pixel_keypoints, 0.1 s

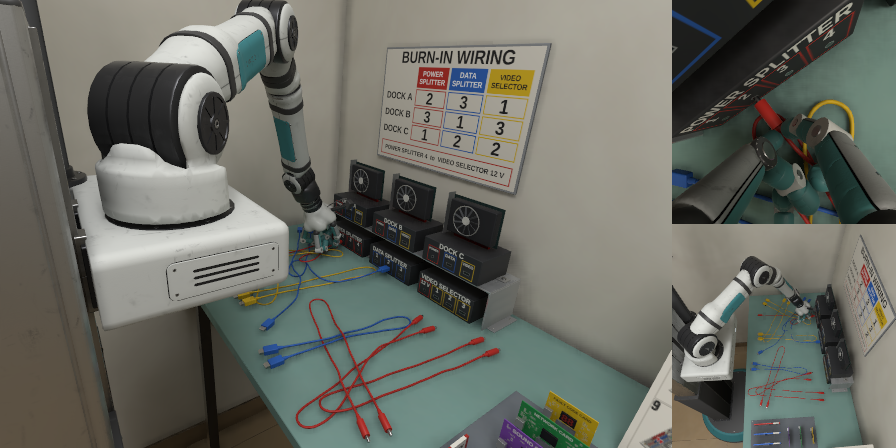R -13 59 1181, 35 73 59, -74 60 -31, 39, tips 0 28 100, 8 -1 147, 16 22 108, -16 22 108, -9 -2 147. Base. Camera 1305, 6 -93 -36

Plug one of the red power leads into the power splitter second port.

R481482505502517503490533506t500500500i480502487m500500500r500500500l520503487 B500500500
